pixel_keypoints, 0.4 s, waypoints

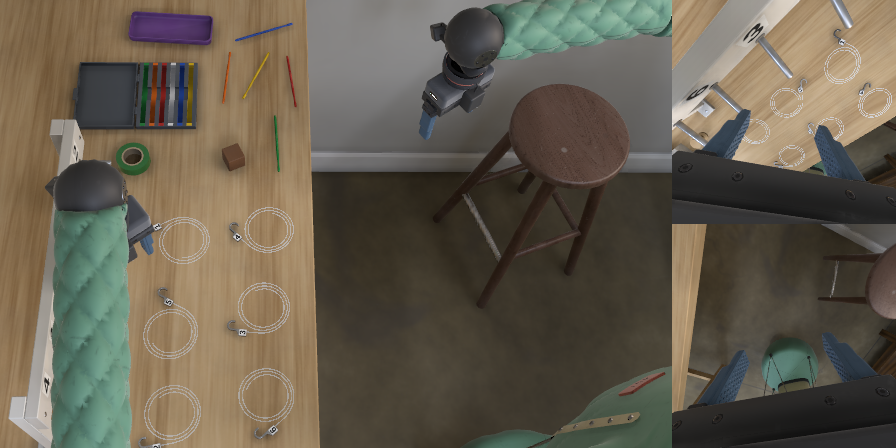R 192 -183 1369, -7 45 89, 79 -52 32, 89. L -317 57 1169, -7 45 89, 77 -54 33, 78. Camera 2127, 7 -45 -89

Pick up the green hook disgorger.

R535283534512353539543338524 L282468523317505515288531533
